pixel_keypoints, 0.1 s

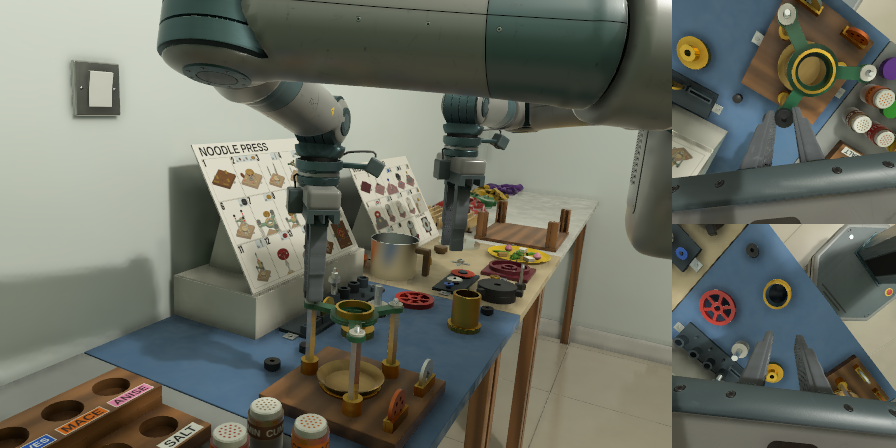R 224 34 1070, -5 97 22, 18 23 -96, 32. L -35 101 859, -5 97 22, 18 22 -96, 25. Base. Camera 449, 5 -97 -22

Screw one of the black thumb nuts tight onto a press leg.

R620433501609520501619530501 L480489502472604517479600487 B500500500
